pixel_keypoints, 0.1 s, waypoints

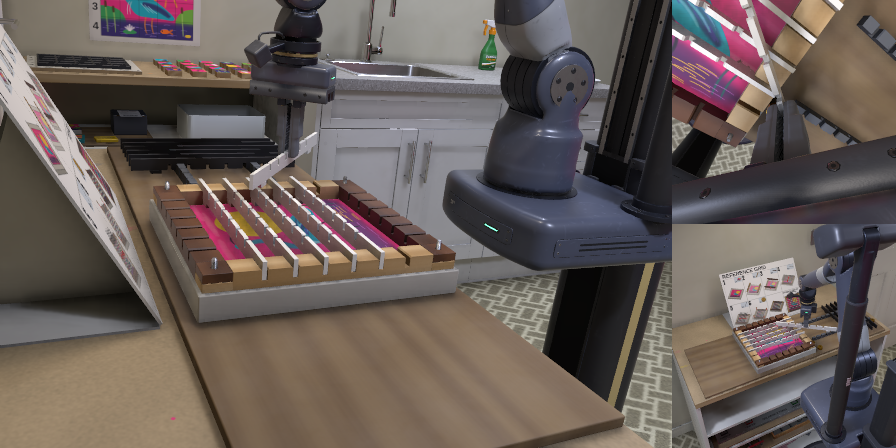R -68 -110 934, -9 93 35, -96 -17 20, 4. Base. Camera 329, 9 -94 -34

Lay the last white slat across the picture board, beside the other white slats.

R476266459476398463461396457 B501500500
